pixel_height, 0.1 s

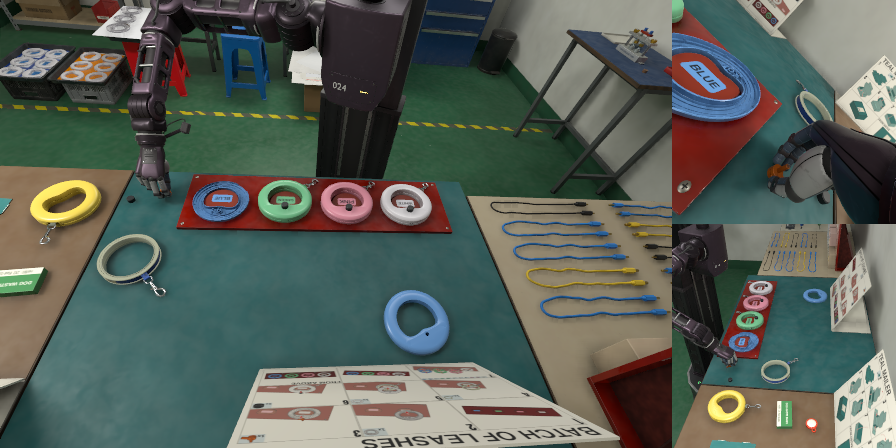R -385 631 597, 0 100 0, 10 0 -100, 13, tips 13 27 104, 20 52 105, 6 53 105, -9 34 55, -18 33 50. Base. Camera 648, 8 77 63, 100 -10 0

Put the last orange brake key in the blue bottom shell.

R166189017500500500487t500509499i499495500m499496500r500500497l500500498 B500500500
